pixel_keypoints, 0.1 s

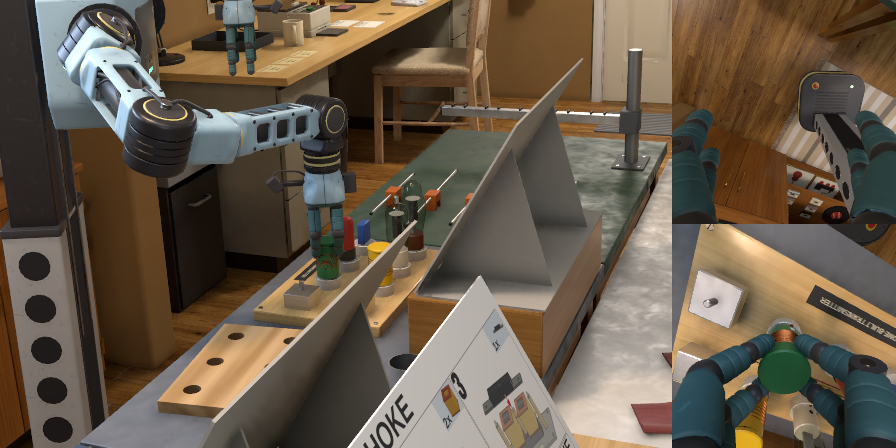R -15 36 1825, 5 94 35, -6 -34 94, 14, tips 19 -15 131, 19 16 130, -19 15 131, -19 -14 131. L -195 -339 2314, 5 94 34, 4 34 -94, 112, tips 19 66 131, 19 -66 131, -19 -66 131, -19 66 131. Base. Camera 754, -5 -94 -34

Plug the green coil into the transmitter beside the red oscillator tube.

R486438502491544506491537498t499511496i501485494m501484494r501514494 L400174499402271499406251499 B500500500
